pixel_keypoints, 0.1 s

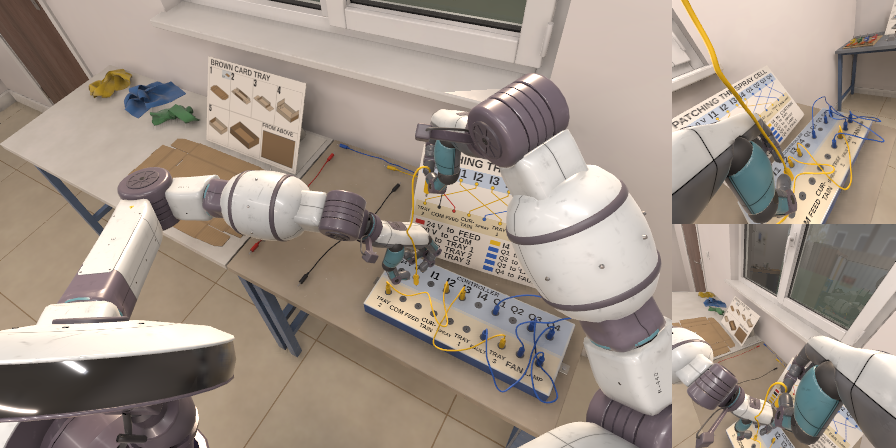R 159 -78 765, -15 60 79, 6 -79 61, 0, tips 24 44 134, 28 65 136, 9 55 79. L 177 111 1029, 24 75 61, -88 43 -19, 11, tips 24 -35 133, 26 -79 135, 8 -55 93. Base. Camera 1084, -14 -61 -78

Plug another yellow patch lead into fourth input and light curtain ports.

R619346500t500505498i501495497m500500500 L570515497573578498583570497t500499500i501505500m500500499 B500500500
